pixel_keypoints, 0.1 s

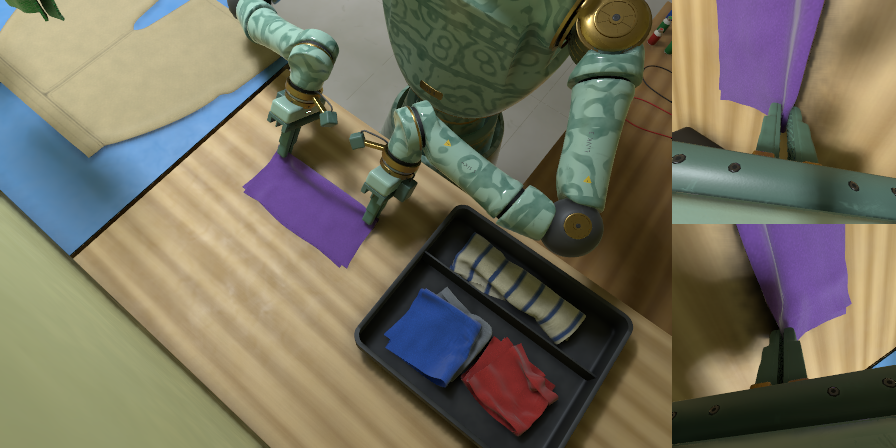R -103 -151 1059, -31 70 65, -58 40 -71, 2. L 69 -17 1005, -31 69 65, 57 -41 71, 9. Base. Camera 933, 1 -41 -91

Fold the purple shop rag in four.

R466311505453385502448388507 L561414505539481503534488507 B500500500
